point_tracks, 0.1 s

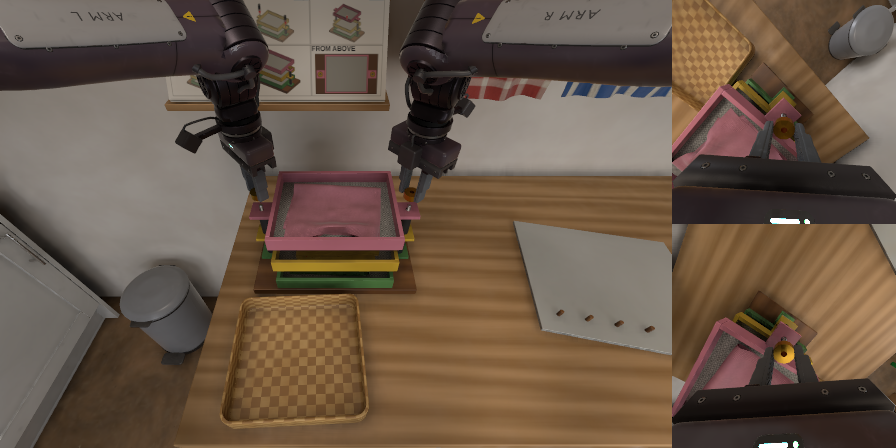R 147 -65 572, 0 68 74, 65 56 -51, 27. L -154 -68 574, 0 68 74, -65 -56 52, 29. Base. Head 0 47. Camera 593, 0 -68 -73
0: (424.9, 133.9, 0.483)
1: (401.7, 183.5, 0.584)
2: (420.7, 195.8, 0.560)
10: (241.6, 132.6, 0.486)
11: (249.9, 182.1, 0.587)
12: (262.8, 194.7, 0.561)
base: (0.000, 0.000, 0.000)
head: (-0.001, 0.820)

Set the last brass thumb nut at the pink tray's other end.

0: (423.9, 138.3, 0.489)
1: (406.2, 190.1, 0.582)
2: (414.4, 195.4, 0.572)
10: (242.7, 136.6, 0.492)
11: (254.4, 188.6, 0.585)
12: (259.6, 193.7, 0.575)
